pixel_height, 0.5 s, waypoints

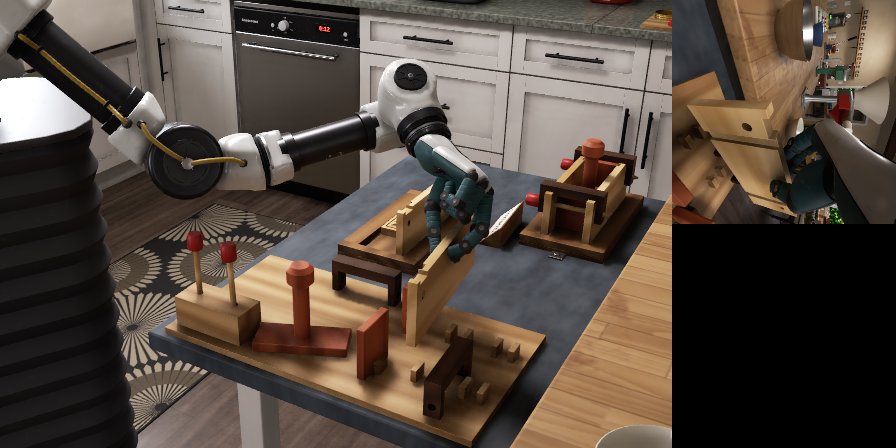R 131 474 911, -30 71 -64, 91 0 -42, 7, tips 15 35 124, 24 56 126, 6 56 125, -9 41 57, -21 40 51. Base. Camera 638, -1 43 90, 100 1 0

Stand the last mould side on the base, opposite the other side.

R432195202501436504493t502518493i498490496m499491496r500502499l500501500 B500500500
